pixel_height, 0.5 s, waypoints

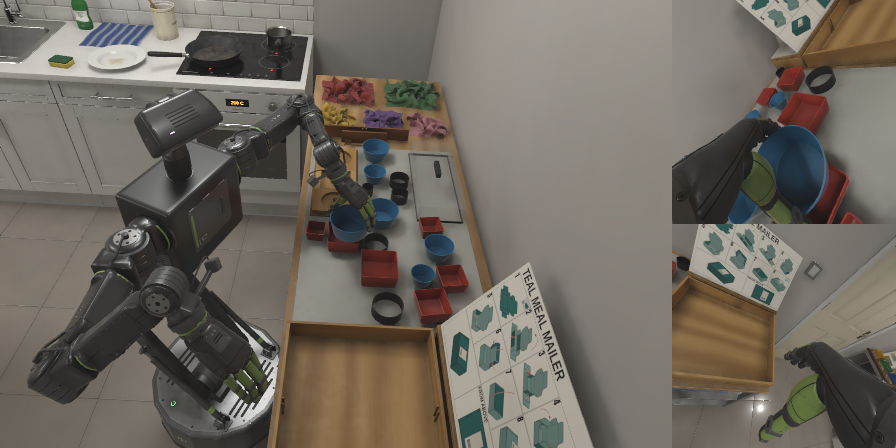R -149 832 466, 0 100 0, 90 0 -43, 96, tips 15 -12 123, 21 106 124, 4 106 125, -13 107 122, -28 104 102. L 93 1018 1088, 1 100 -1, -85 1 53, 96, tips 16 26 115, 21 -113 120, 4 -109 124, -12 -107 122, -28 -103 103. Base. Camera 1140, 3 69 72, 100 -5 0

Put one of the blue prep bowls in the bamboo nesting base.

R234370308500500500500 L347193121501500500500t497497502i499511504m501508501r501503501l500500500 B500500500
